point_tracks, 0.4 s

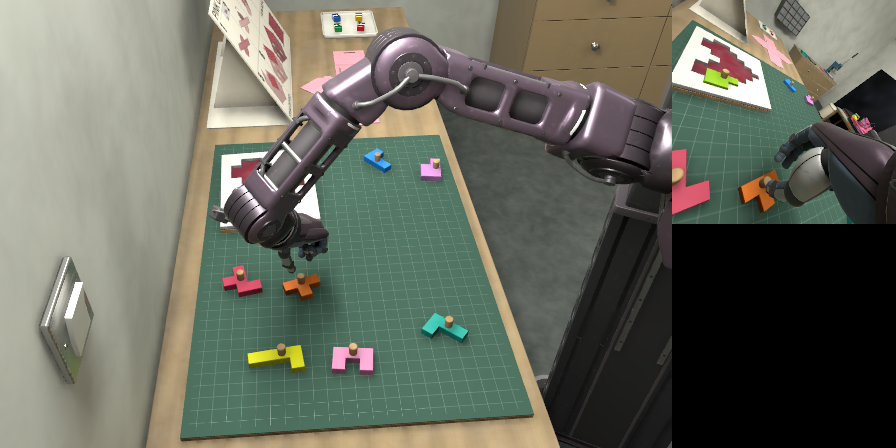R -59 57 1014, 1 74 67, 57 -56 60, 23, tips 13 21 105, 20 56 105, 6 57 106, -8 34 55, -18 33 50. Base. Camera 788, -1 -74 -67
0: (293.9, 201.2, 0.934)
1: (289.7, 266.9, 1.002)
2: (306.0, 251.0, 1.027)
3: (0.013, 0.021, 0.105)
4: (0.020, 0.056, 0.105)
5: (0.006, 0.057, 0.106)
6: (-0.008, 0.034, 0.055)
7: (-0.018, 0.033, 0.050)
base: (0.000, 0.000, 0.000)

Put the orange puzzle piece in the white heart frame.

0: (295.7, 206.7, 0.935)
1: (291.1, 271.9, 1.003)
2: (307.7, 256.2, 1.029)
4: (0.020, 0.056, 0.106)
5: (0.005, 0.058, 0.106)
7: (-0.018, 0.032, 0.050)
base: (0.000, 0.000, 0.001)
